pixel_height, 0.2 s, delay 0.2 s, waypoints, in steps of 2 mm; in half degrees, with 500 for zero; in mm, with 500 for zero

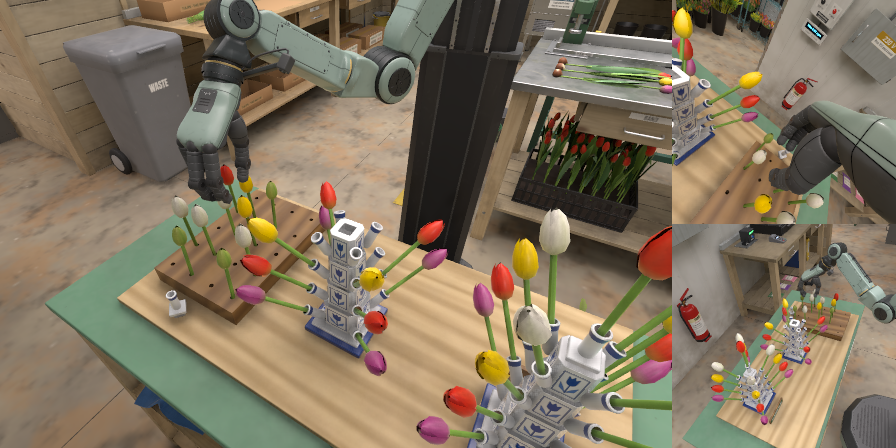R -190 365 534, 5 100 1, -42 3 -91, 42, tips 19 26 149, 30 87 150, 8 87 150, -13 48 80. Camera 1431, -1 66 76, 100 2 0

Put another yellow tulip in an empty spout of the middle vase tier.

R235187516501503499499t500500500i500500500m500499500r500500499
